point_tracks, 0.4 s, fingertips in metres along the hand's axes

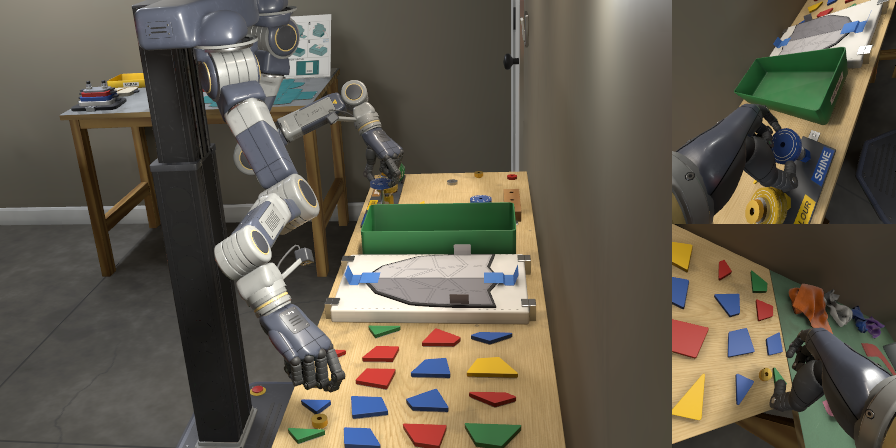R -34 253 1255, 8 92 38, 72 20 -66, 24, tips 16 20 106, 17 74 108, 6 44 74, -10 40 66, -22 39 60. L 114 -97 2013, 1 95 32, -66 -24 72, 33, tips 15 -14 111, 15 -79 111, 7 -45 63, -10 -42 56, -22 -42 51. Base. Camera 775, -8 -92 -38
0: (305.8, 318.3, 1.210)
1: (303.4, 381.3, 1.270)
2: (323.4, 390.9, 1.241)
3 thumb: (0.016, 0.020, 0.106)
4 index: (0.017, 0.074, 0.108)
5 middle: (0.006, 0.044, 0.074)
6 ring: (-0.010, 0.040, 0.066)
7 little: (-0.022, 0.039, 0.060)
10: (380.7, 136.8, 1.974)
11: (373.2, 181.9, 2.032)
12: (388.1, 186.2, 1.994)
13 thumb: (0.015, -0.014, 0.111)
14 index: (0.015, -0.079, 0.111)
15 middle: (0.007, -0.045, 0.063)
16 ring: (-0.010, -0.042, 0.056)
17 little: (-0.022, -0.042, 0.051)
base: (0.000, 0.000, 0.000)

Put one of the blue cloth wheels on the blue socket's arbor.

0: (305.7, 318.3, 1.210)
1: (303.3, 381.3, 1.270)
2: (323.3, 391.0, 1.241)
3 thumb: (0.016, 0.019, 0.107)
7 little: (-0.021, 0.039, 0.060)
10: (380.8, 138.9, 1.976)
11: (375.4, 184.4, 2.029)
12: (386.1, 187.5, 2.001)
13 thumb: (0.015, -0.019, 0.111)
14 index: (0.016, -0.074, 0.110)
16 ring: (-0.011, -0.042, 0.056)
17 little: (-0.021, -0.041, 0.051)
